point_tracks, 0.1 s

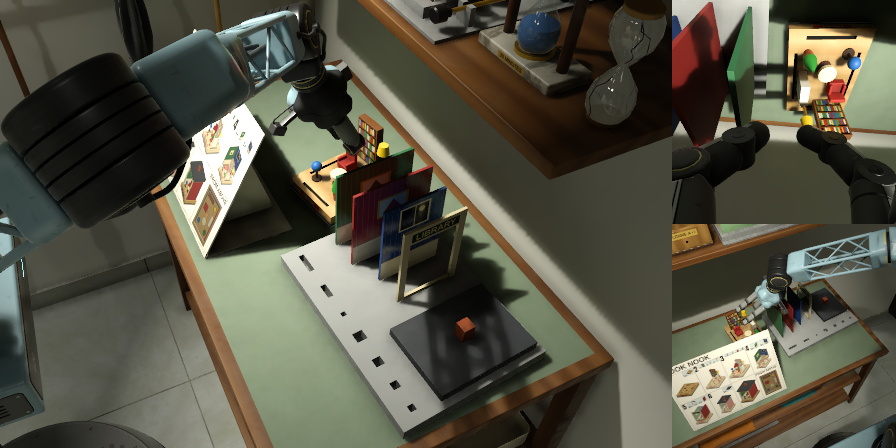R 13 -158 1172, 31 43 85, -56 -64 53, 25, tips 0 -26 175, 30 121 160, 0 22 178, -30 121 160. Base. Camera 973, 0 -70 -71
0: (320.4, 98.1, 1.070)
1: (349.0, 144.0, 1.160)
2: (335.3, 130.1, 1.184)
3: (0.000, -0.026, 0.175)
4: (0.030, 0.121, 0.160)
5: (0.000, 0.022, 0.178)
6: (-0.030, 0.121, 0.160)
base: (0.000, 0.000, 0.000)

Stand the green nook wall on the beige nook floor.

0: (321.7, 113.5, 1.038)
1: (352.0, 158.6, 1.129)
2: (337.6, 143.1, 1.153)
3: (0.000, -0.026, 0.176)
4: (0.030, 0.125, 0.156)
5: (0.000, 0.024, 0.178)
6: (-0.030, 0.125, 0.156)
